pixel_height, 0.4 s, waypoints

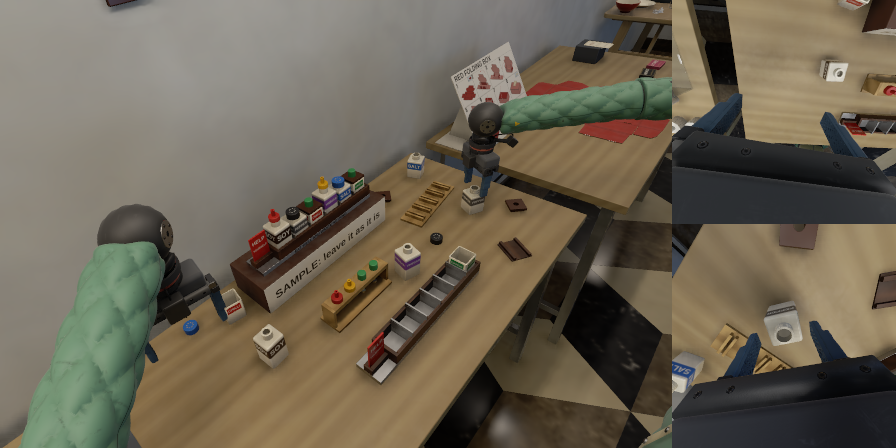R 346 719 994, 0 100 0, 32 0 -95, 69. L -291 541 399, 0 100 0, 79 0 61, 110. Camera 807, -6 64 77, 100 9 0

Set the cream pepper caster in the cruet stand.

R473193055500500500472 L187331266500500500500
